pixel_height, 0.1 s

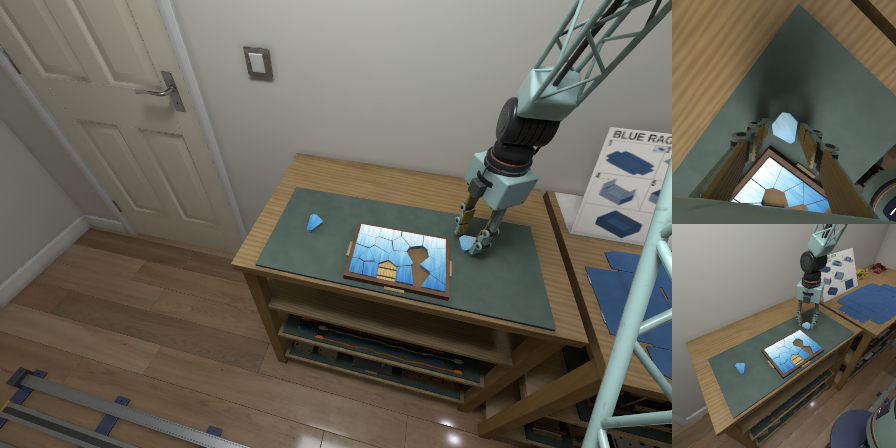R 367 630 538, 0 100 0, 29 0 -96, 60. Camera 674, 0 73 68, 100 0 0

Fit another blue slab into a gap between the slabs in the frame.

R469236044500500500483
